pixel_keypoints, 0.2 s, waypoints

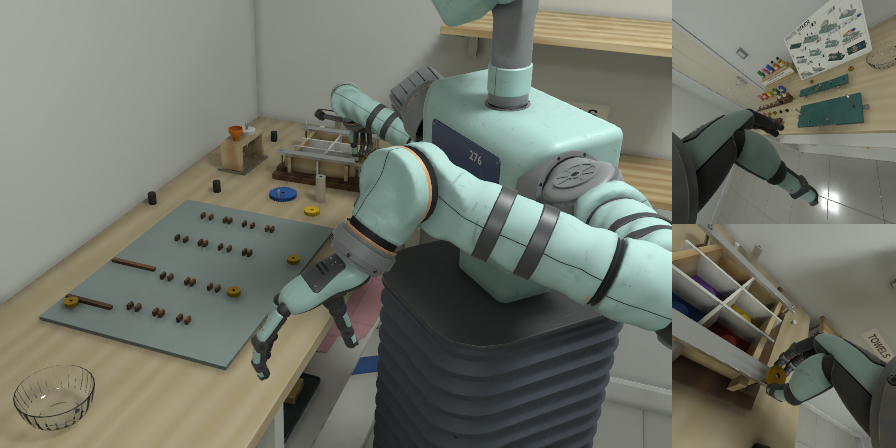R 63 -177 1874, -2 90 44, 53 -36 77, 19, tips 12 23 104, 20 56 105, 5 54 105. L -30 130 736, -2 88 48, 91 -18 37, 81, tips 13 10 103, 18 -89 104, 3 -90 105. Base. Camera 828, 2 -88 -48

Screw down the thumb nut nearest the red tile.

R524330501522402497523392504t500499500i500501500m500501500 L470538500514670500425707500 B500500500
